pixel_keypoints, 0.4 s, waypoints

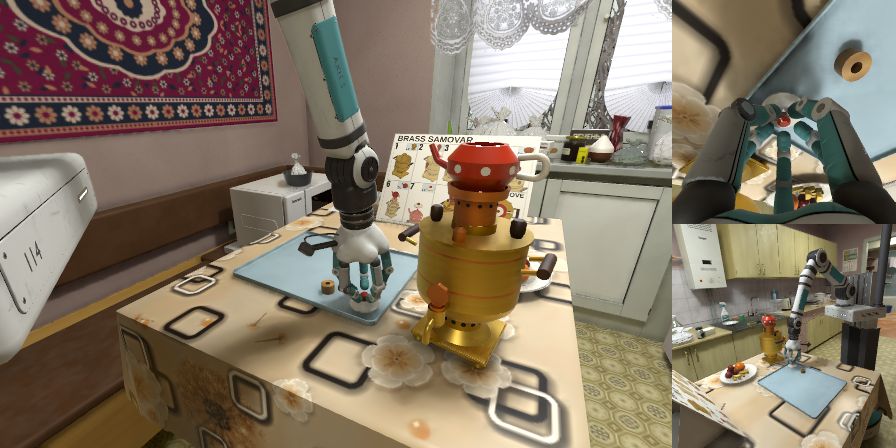R 56 131 622, 12 89 43, 67 -39 63, 25, tips 0 -20 147, 20 -7 146, 12 17 147, -12 16 147, -19 -7 147. Base. Camera 1135, -3 -94 -35

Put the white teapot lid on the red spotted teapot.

R522524505524606517529598492t500508500i493502500m494492499r505493500l508503500 B500499500
